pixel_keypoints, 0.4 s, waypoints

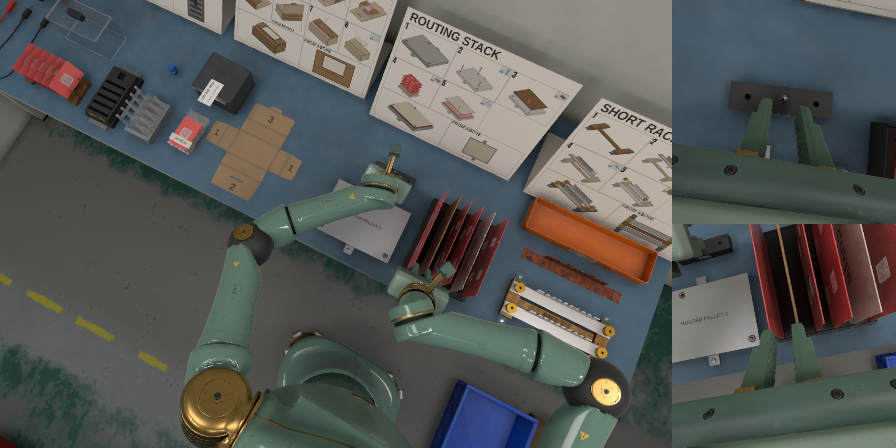R 186 105 929, 24 -30 92, 89 44 -9, 17. L 147 -123 1095, 27 -26 93, 84 53 -10, 25. Base. Camera 1101, 0 -20 -98

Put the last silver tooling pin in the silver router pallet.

R580607500 L551433521 B500500500
